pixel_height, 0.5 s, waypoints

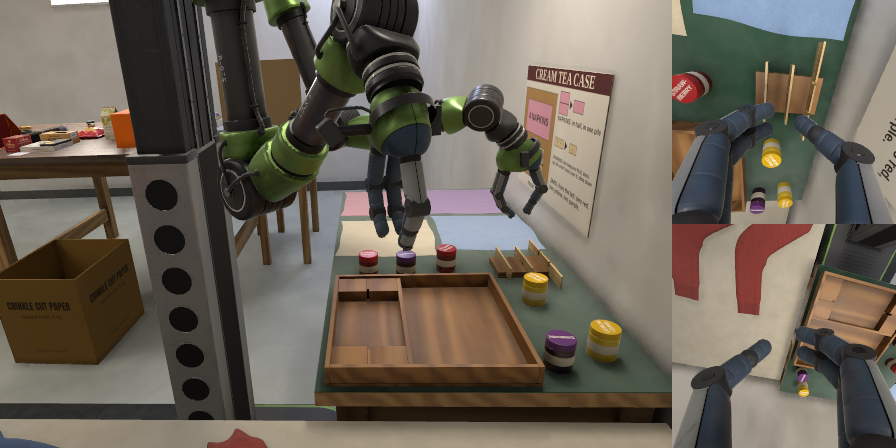R 61 192 484, 0 100 0, -26 0 97, 25, tips 0 -22 146, 12 21 147, -12 21 147. L 381 343 953, 8 100 0, 100 -8 -4, 21, tips 0 19 145, 12 -18 147, -12 -18 147. Base. Camera 487, -2 35 93, 100 5 0

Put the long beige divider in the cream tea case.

R397227295500500500501t500499500i500500500m500500500 L539242064500501495501t500500500i500500500m500500500 B500500500
